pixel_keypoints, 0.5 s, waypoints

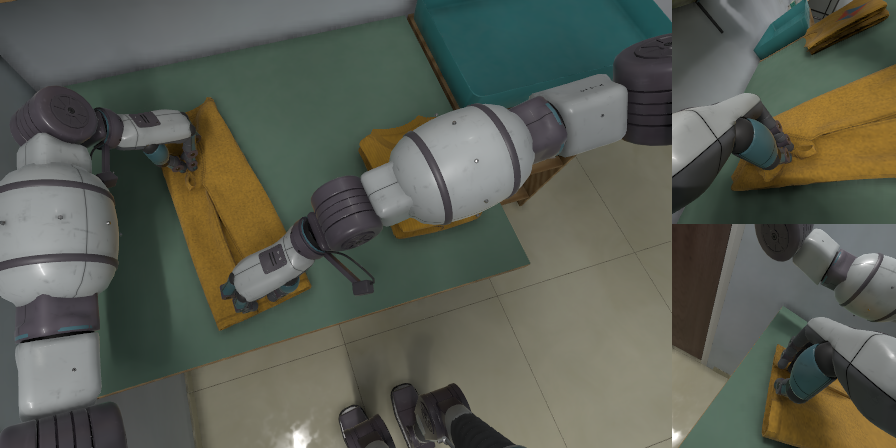R -130 129 694, -20 45 87, -92 21 -32, 19, tips 22 39 152, 30 77 154, 6 80 153. L -300 -124 790, 0 35 94, -74 63 -23, 0, tips 20 -47 154, 31 -61 155, 6 -62 154. Base. Camera 721, 2 -38 -93

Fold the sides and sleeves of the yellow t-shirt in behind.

R429574501438602502413613500t500498501i500501501m500499501 L328345467347402473356392473t504470488i498518492m501507496 B500500500
